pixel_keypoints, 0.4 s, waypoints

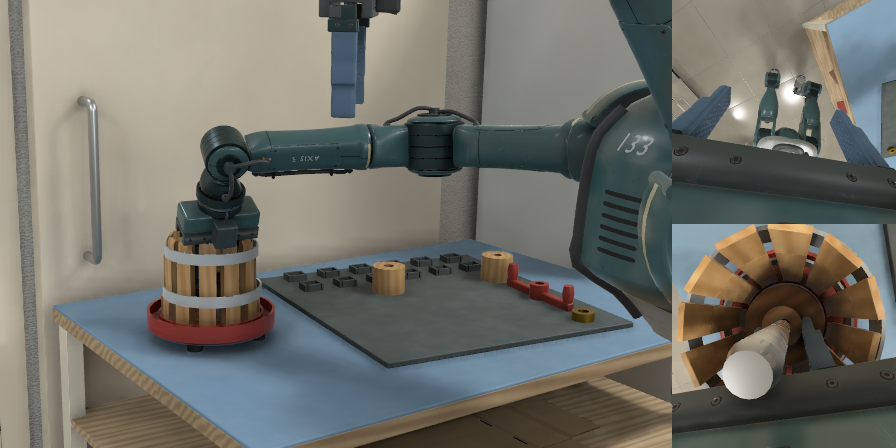R -184 73 1526, -15 82 55, 92 -9 39, 36. L 12 -117 945, -2 98 22, 9 -22 97, 110. Base. Camera 508, 2 -98 -22

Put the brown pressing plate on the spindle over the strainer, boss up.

R383471501352575498398567503 L513125500 B500500500
